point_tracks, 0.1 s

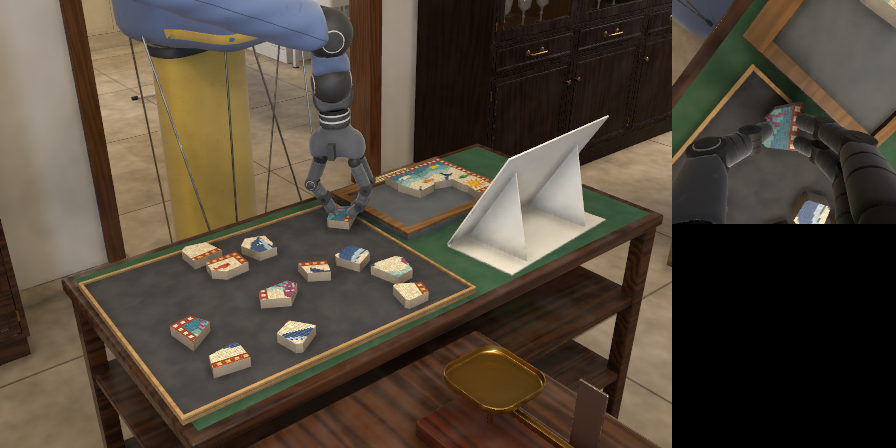R 13 -40 1517, 8 86 50, 96 6 -26, 26, tips 0 -26 177, 15 24 179, -15 23 178. Camera 710, -2 -89 -46
0: (336.6, 150.1, 1.457)
1: (330.4, 202.9, 1.523)
2: (352.3, 204.1, 1.511)
3: (0.000, -0.026, 0.177)
4: (0.015, 0.024, 0.179)
5: (-0.015, 0.023, 0.178)

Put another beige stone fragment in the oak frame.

0: (336.4, 144.1, 1.453)
1: (333.3, 197.8, 1.515)
2: (348.2, 198.6, 1.507)
3: (0.000, -0.013, 0.173)
4: (0.015, 0.012, 0.175)
5: (-0.015, 0.016, 0.176)
